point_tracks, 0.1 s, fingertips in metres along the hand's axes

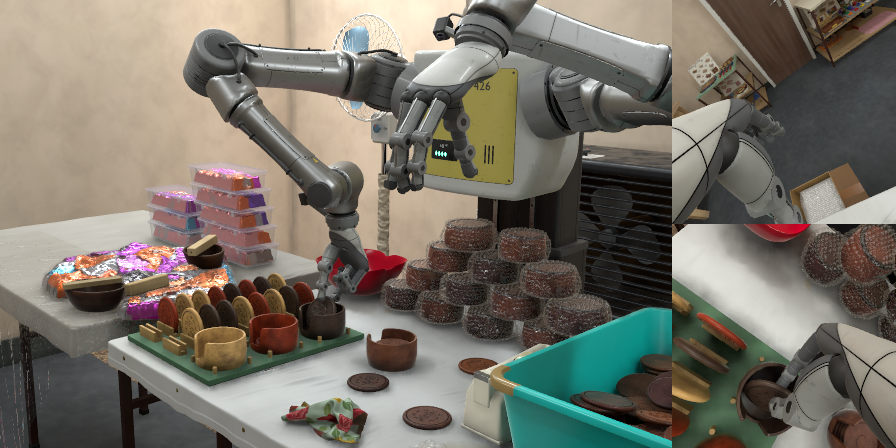R -18 146 1602, -41 89 -17, 63 42 65, 4, tips 16 36 133, 18 64 135, 7 49 68, -11 47 60. L 109 -59 915, 0 98 21, 70 -15 70, 104, tips 9 10 133, 25 -112 135, 6 -113 135, -11 -113 131. Base. Camera 560, 0 -98 -21
0: (350.9, 242.4, 1.622)
1: (322.1, 294.7, 1.594)
2: (329.9, 299.1, 1.610)
3 thumb: (0.016, 0.036, 0.133)
4 index: (0.018, 0.064, 0.135)
5 middle: (0.007, 0.049, 0.068)
6 ring: (-0.011, 0.047, 0.060)
10: (434.3, 62.9, 0.890)
11: (464.1, 165.4, 0.959)
12: (396.3, 177.3, 0.872)
13 thumb: (0.009, 0.010, 0.133)
14 index: (0.025, -0.112, 0.135)
15 middle: (0.006, -0.113, 0.135)
16 ring: (-0.011, -0.113, 0.131)
base: (0.000, 0.000, 0.000)

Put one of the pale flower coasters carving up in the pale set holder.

0: (350.8, 242.3, 1.622)
1: (322.1, 294.7, 1.594)
2: (329.9, 299.0, 1.610)
4 index: (0.017, 0.064, 0.135)
5 middle: (0.007, 0.048, 0.068)
10: (434.3, 63.0, 0.890)
11: (464.2, 165.5, 0.958)
12: (396.4, 177.4, 0.872)
